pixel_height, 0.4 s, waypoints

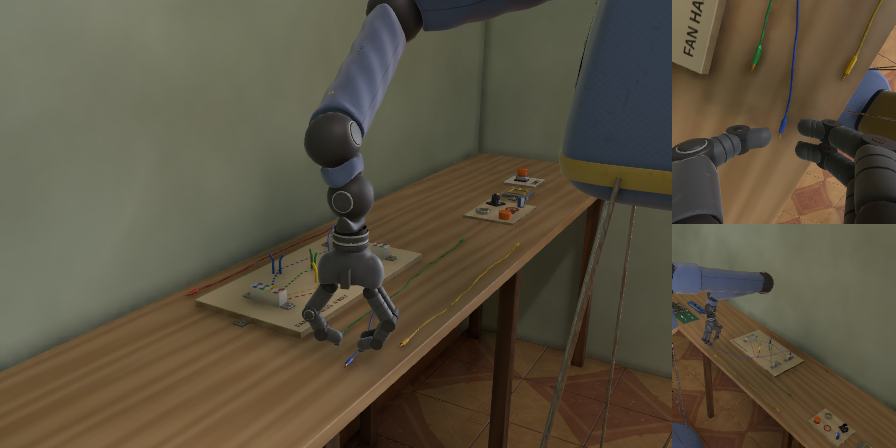R 23 567 1087, 0 100 0, 97 0 -22, 28, tips 0 -26 159, 15 25 160, -15 25 160. Base. Camera 604, 0 31 95, 100 0 0

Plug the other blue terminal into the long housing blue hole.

R350361000500500501499t500500500i500500500m500500501
